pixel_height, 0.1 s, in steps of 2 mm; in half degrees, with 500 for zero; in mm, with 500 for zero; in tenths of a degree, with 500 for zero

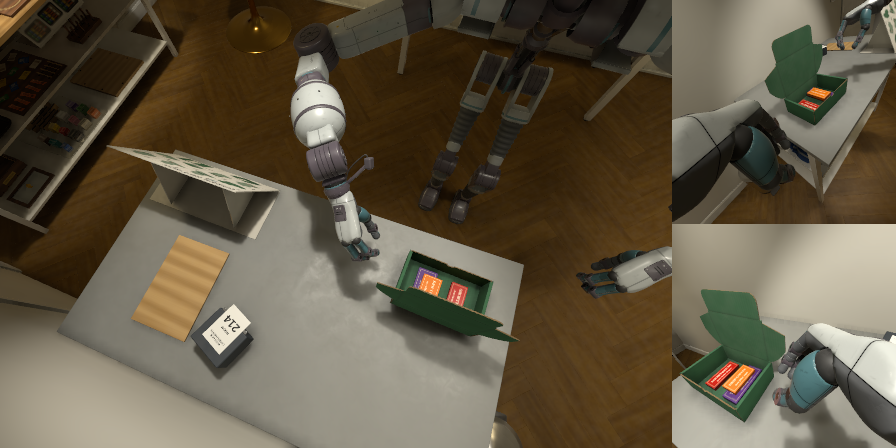R 59 866 297, 55 82 -16, -22 -5 -97, 28, tips 22 34 153, 30 82 155, 6 82 155. L 611 874 210, -18 96 20, 78 1 63, 28, tips 22 -34 153, 30 -82 155, 6 -82 155. Base. Camera 1893, -4 93 38, 100 5 0

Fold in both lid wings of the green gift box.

R371249514494510484501t500500500m500500500 L576284510502494502501t500500500i500500500m500500500 B500500500
